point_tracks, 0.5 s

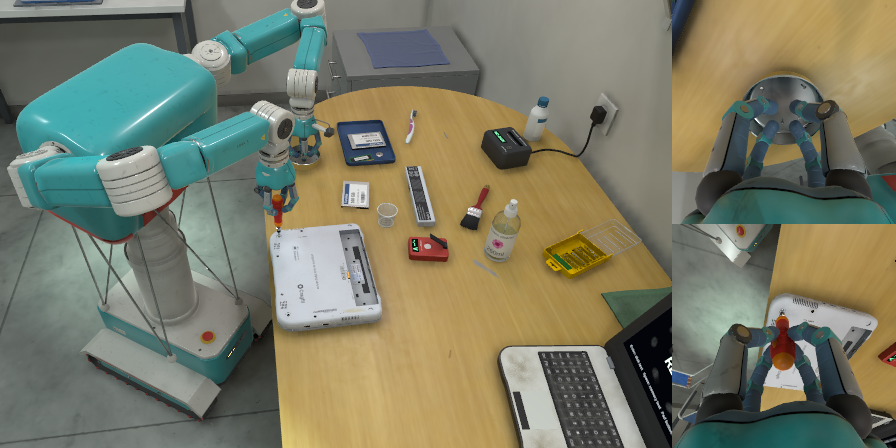R -126 -39 1184, -1 72 69, 93 27 -26, 17, tips 0 -16 121, 14 0 122, 0 14 122, -16 0 122. L -90 -194 1492, -3 72 70, 16 69 -71, 22, tips 0 18 123, 18 0 123, 0 -18 123, -18 0 123. Base. Camera 1674, 3 -72 -69
0: (273.4, 160.8, 1.100)
1: (269.5, 202.8, 1.188)
2: (284.6, 207.1, 1.179)
3: (0.000, -0.016, 0.121)
4: (0.014, 0.000, 0.122)
5: (0.000, 0.014, 0.122)
6: (-0.016, 0.000, 0.122)
10: (301.7, 114.9, 1.408)
11: (303.1, 157.0, 1.477)
12: (301.4, 147.8, 1.506)
13: (0.000, 0.018, 0.123)
14: (0.018, 0.000, 0.123)
15: (0.000, -0.018, 0.123)
16: (-0.018, 0.000, 0.123)
base: (0.000, 0.000, 0.000)

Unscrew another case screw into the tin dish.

0: (272.0, 163.0, 1.101)
1: (272.3, 208.6, 1.180)
2: (279.8, 203.7, 1.191)
3: (0.000, 0.014, 0.099)
4: (-0.025, 0.007, 0.086)
5: (0.004, -0.026, 0.085)
6: (0.023, 0.008, 0.087)
10: (301.9, 115.0, 1.408)
11: (303.2, 157.1, 1.477)
12: (301.5, 147.9, 1.506)
